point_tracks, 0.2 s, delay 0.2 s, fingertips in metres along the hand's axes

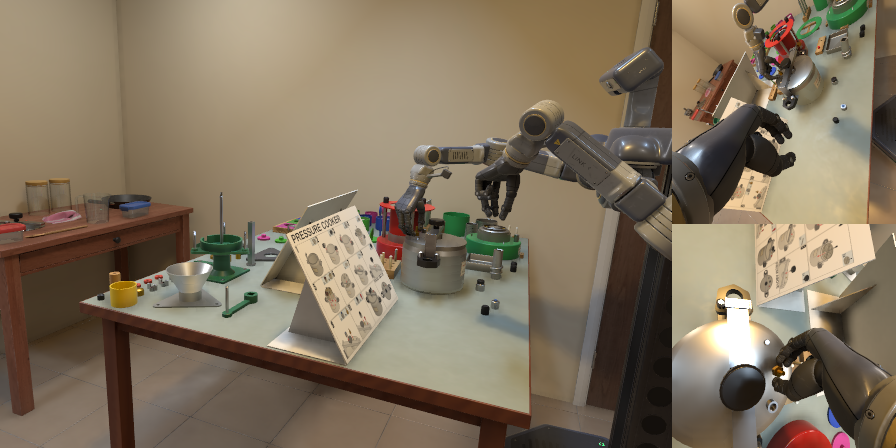R 255 18 1470, 24 89 39, -80 40 -44, 22, tips 15 28 124, 24 65 125, 6 66 126, -9 41 66, -21 39 60. L 371 -26 1056, -5 98 21, 32 21 -92, 21, tips 15 -29 124, 24 -65 125, 6 -65 126, -10 -40 66, -22 -39 60. Base. Camera 493, 4 -98 -21
0: (408.0, 194.3, 1.424)
1: (419.5, 225.9, 1.480)
2: (409.8, 231.4, 1.461)
3 thumb: (0.015, 0.028, 0.124)
4 index: (0.024, 0.065, 0.125)
5 middle: (0.006, 0.066, 0.126)
6 ring: (-0.009, 0.041, 0.066)
7 little: (-0.021, 0.039, 0.060)
10: (503.4, 158.9, 1.031)
11: (502.5, 213.2, 1.037)
12: (491.2, 209.8, 1.075)
13 thumb: (0.015, -0.029, 0.124)
14 index: (0.024, -0.065, 0.125)
15 middle: (0.006, -0.065, 0.126)
16 ring: (-0.010, -0.040, 0.066)
17 little: (-0.022, -0.039, 0.060)
base: (0.000, 0.000, 0.000)

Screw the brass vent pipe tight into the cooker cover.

0: (408.1, 195.6, 1.424)
1: (418.8, 227.7, 1.477)
2: (411.4, 232.0, 1.463)
3 thumb: (0.015, 0.032, 0.124)
4 index: (0.024, 0.060, 0.125)
5 middle: (0.006, 0.060, 0.125)
7 little: (-0.022, 0.039, 0.059)
10: (503.2, 158.9, 1.031)
11: (502.5, 213.2, 1.037)
12: (491.0, 209.8, 1.075)
16 ring: (-0.010, -0.040, 0.065)
17 little: (-0.021, -0.039, 0.059)
